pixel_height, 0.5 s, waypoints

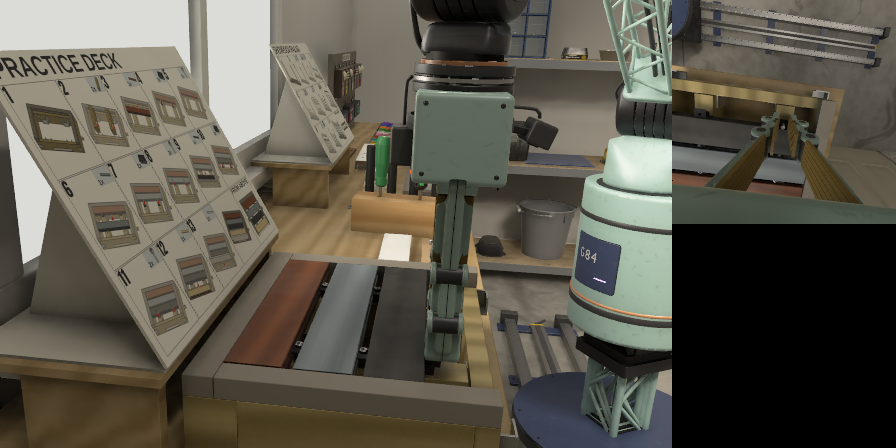R 115 280 585, 0 100 0, -15 0 -99, 17. Base. Camera 388, 1 28 96, 100 -3 0

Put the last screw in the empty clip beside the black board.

R443281137500500500500 B500500500
